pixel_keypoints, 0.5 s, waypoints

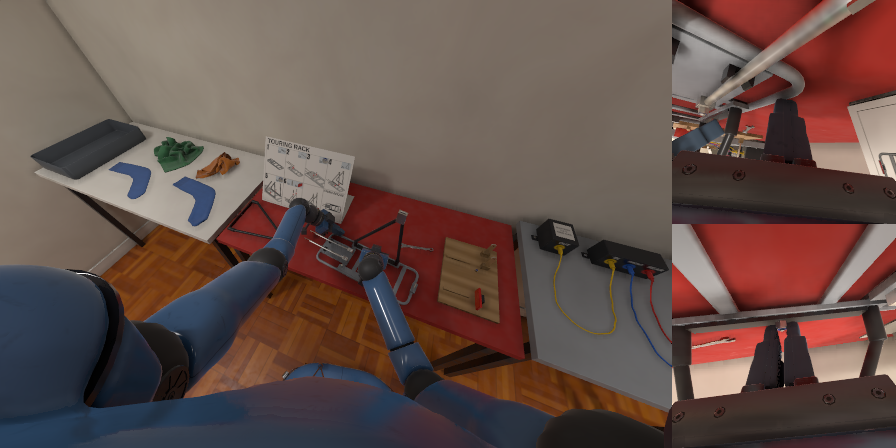R 160 110 896, 25 -13 96, -94 -26 21, 9. L 19 35 964, 70 43 57, -2 -79 61, 0. Base. Camera 805, 0 -62 -78

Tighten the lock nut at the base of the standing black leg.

R523541526540542501537537503 L483493504503508509503516500 B500500500
